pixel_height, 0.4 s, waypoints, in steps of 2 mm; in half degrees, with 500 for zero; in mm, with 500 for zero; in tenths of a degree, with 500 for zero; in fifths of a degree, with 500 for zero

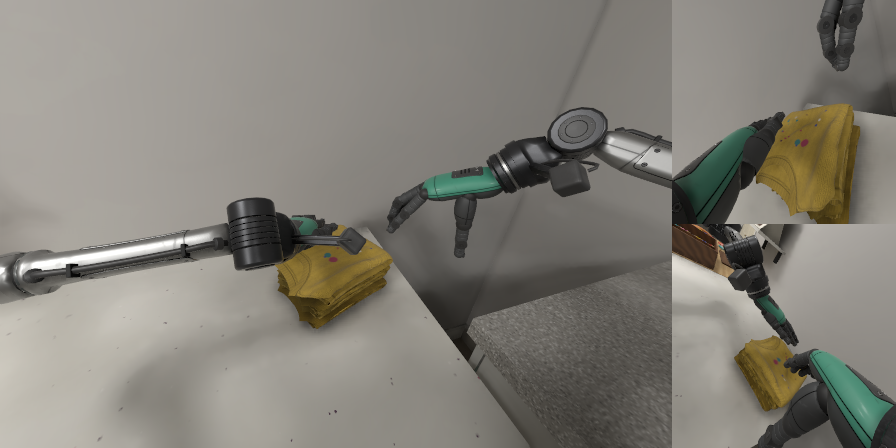R 151 245 348, -17 98 4, -90 -18 39, 96, tips 15 -11 123, 21 104 125, 4 104 126, -13 105 121, -28 103 103. L -47 318 364, 6 97 22, -10 23 -97, 28, tips 56 -104 75, 26 -141 100, 4 -153 102, -18 -144 98, -39 -120 89. Base. Head -2 22. Camera 1270, 0 53 85, 100 -1 0

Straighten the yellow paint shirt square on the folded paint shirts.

R424237513t500501500i500500500m500500500r500500500l500500501 L334274462521549494501t500500500i500498497m500500500r500500500l500497496 B500500500
